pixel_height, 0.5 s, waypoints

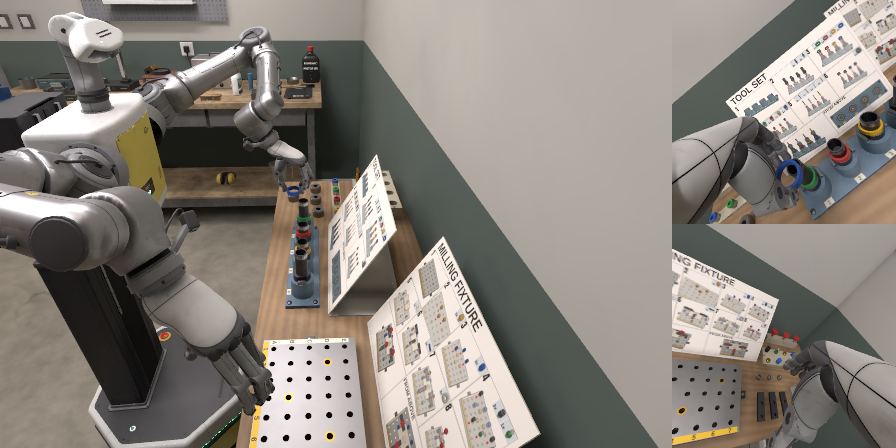R -143 441 322, 0 100 0, 86 0 -51, 104, tips 9 -10 133, 25 112 135, 7 113 135, -11 113 131. L -127 547 1035, 0 100 1, -100 0 2, 36, tips 14 -25 134, 25 -77 136, 6 -77 135, -11 -71 132. Base. Camera 735, 0 55 84, 100 0 0

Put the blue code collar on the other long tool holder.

R226367294500500500500 L295203207499501500486t500489498i499508499m500504499 B501501500
